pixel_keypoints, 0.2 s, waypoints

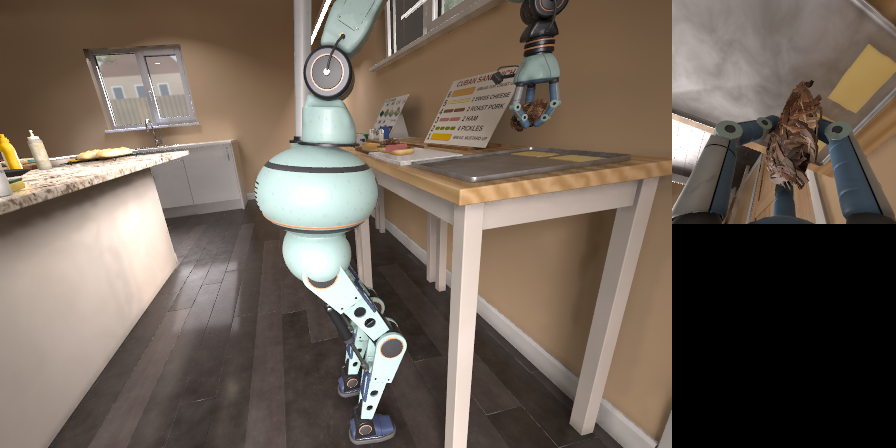R 485 -252 747, 10 94 32, 98 -14 13, 9, tips 0 -13 145, 10 7 143, -10 7 143. Base. Camera 1028, -9 -94 -32

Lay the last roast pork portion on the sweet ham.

R673272560665349558671347556t500502499i499498499m501498499 B500500500
